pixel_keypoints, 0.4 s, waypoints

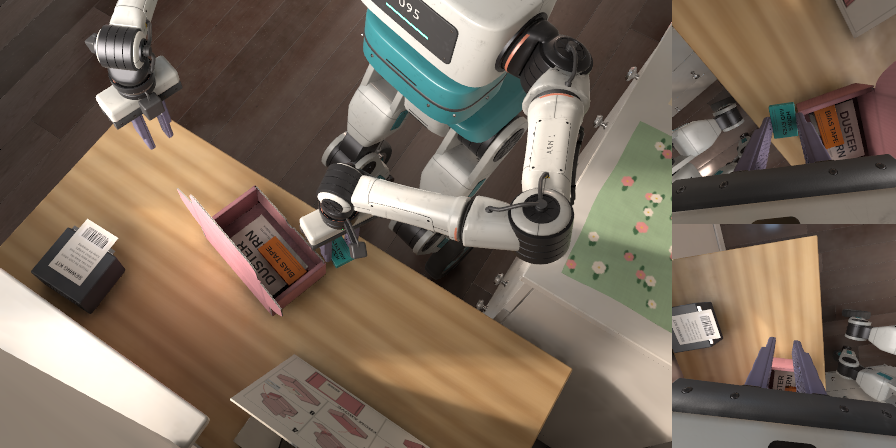R -324 -161 1276, -3 38 92, 77 -58 27, 28. L 4 45 1317, -1 39 92, -88 44 -20, 39. Base. Camera 1338, 2 -39 -92

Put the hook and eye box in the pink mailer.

R307313500311377500333356500 L423436521417489518439465520 B500500500
